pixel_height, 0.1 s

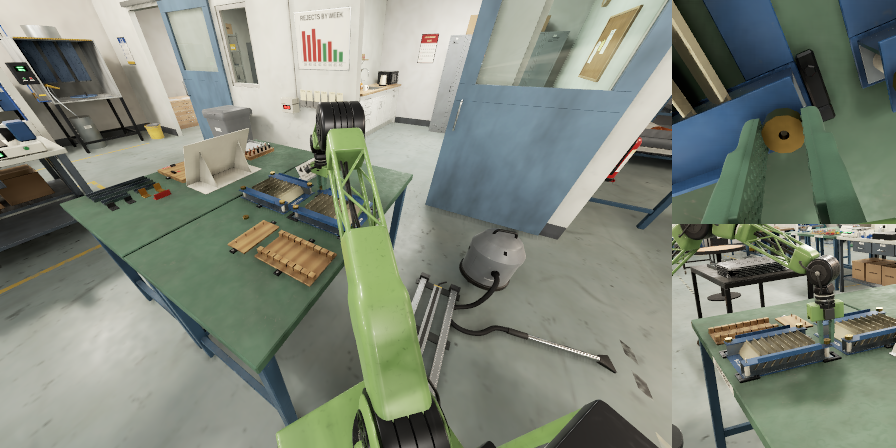R -75 574 1080, 0 100 0, -77 0 64, 25. Base. Camera 628, 0 60 80, 100 0 0

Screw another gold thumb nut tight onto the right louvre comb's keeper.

R321188054500541500475 B500500500
